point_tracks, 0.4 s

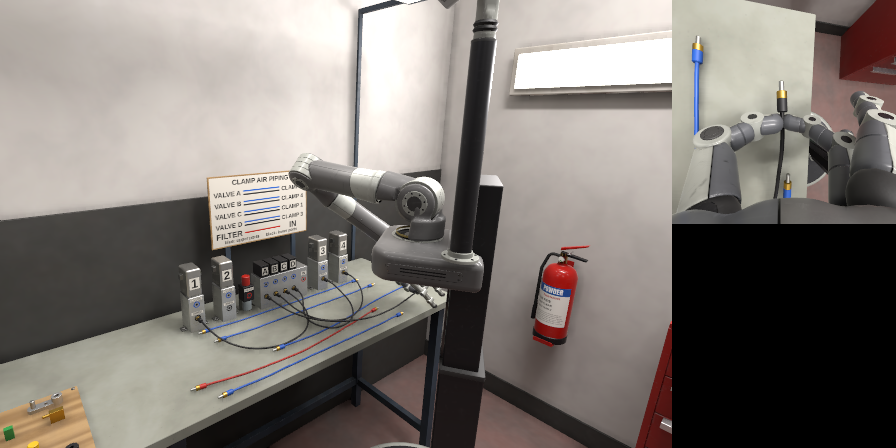R 320 271 1541, 43 77 47, 65 9 -75, 0, tips 0 -13 158, 30 95 176, 0 8 162, -30 96 176. Base. Camera 720, 2 -96 -27
0: (405.2, 269.7, 1.485)
1: (413.6, 290.7, 1.548)
2: (417.7, 291.9, 1.533)
3: (0.000, -0.013, 0.158)
4: (0.030, 0.095, 0.176)
5: (0.000, 0.008, 0.162)
6: (-0.030, 0.096, 0.176)
base: (0.000, 0.000, 0.000)

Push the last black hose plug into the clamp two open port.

0: (391.0, 260.5, 1.482)
1: (399.2, 281.6, 1.549)
2: (403.4, 282.5, 1.535)
3: (0.000, -0.003, 0.151)
4: (0.030, 0.094, 0.176)
5: (0.000, -0.011, 0.149)
6: (-0.030, 0.094, 0.176)
